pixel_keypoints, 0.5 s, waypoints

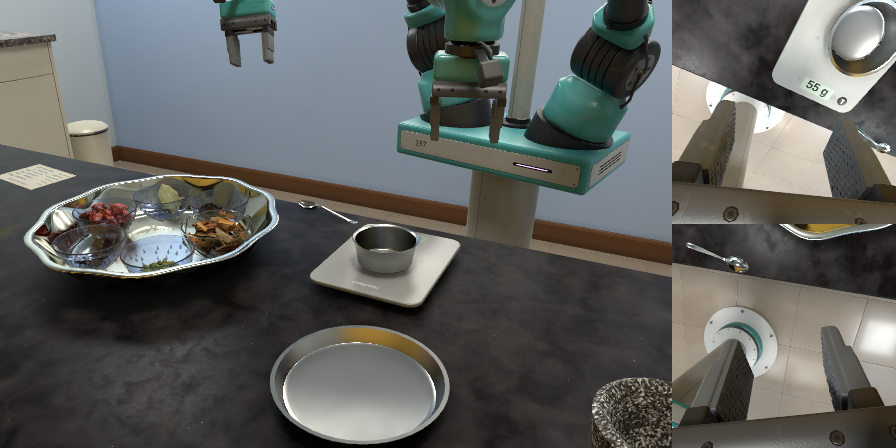R -161 -317 1076, 7 99 10, -98 5 18, 54. L 179 -130 786, 0 91 41, -98 -7 17, 69. Camera 419, 0 -91 -41

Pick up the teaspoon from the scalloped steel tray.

R436171552465250541440256513 L559255629532376599577369644
